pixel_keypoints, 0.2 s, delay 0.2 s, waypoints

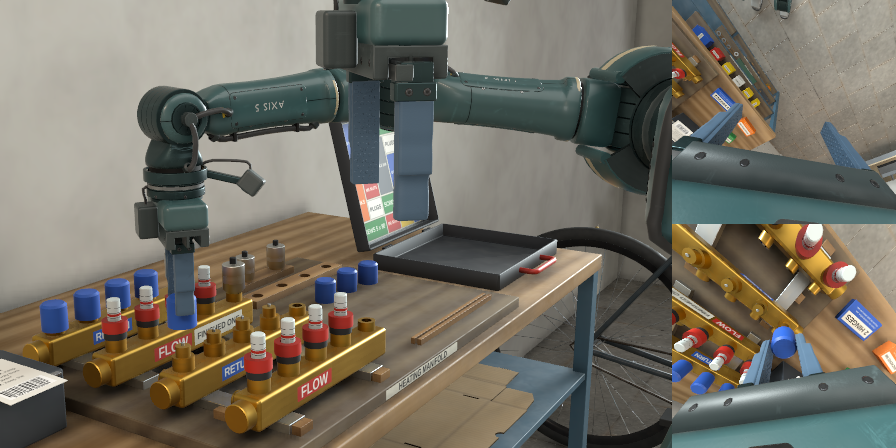R -176 85 1042, 0 97 24, 35 22 -91, 33. L 33 -28 618, 0 97 24, 20 23 -95, 110. Base. Camera 480, 0 -97 -24

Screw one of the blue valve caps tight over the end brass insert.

R341458501341604497349621504 L550164500 B500500500
